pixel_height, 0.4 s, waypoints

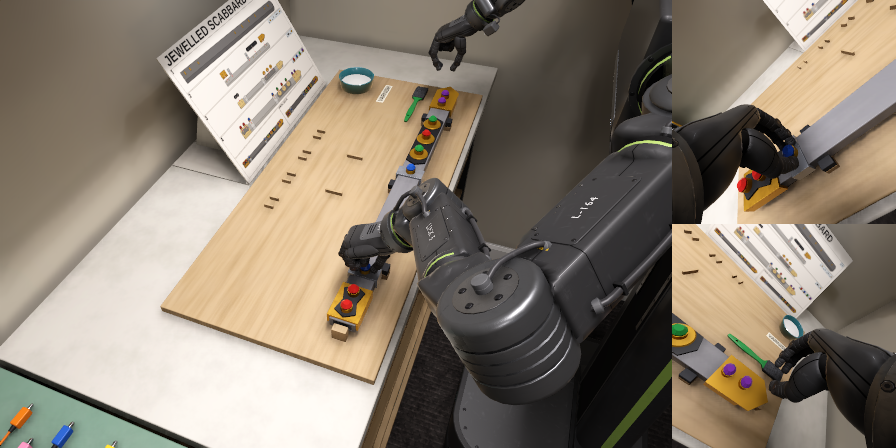R 232 623 1105, 0 100 1, -93 0 36, 17, tips 13 24 104, 20 54 105, 6 54 105, -9 34 55, -18 33 50. L 29 679 569, -4 100 3, 93 4 -36, 14, tips 12 -24 104, 21 -50 106, 5 -52 105, -9 -35 47, -18 -35 43. Base. Camera 744, -2 71 70, 100 3 0

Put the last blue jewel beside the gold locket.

R433095112500500500488t500506500i500493500m500493500r500500500l501500499 L364261072500500499516t500507500i499489499m500493500r500501503l501502503 B500500500
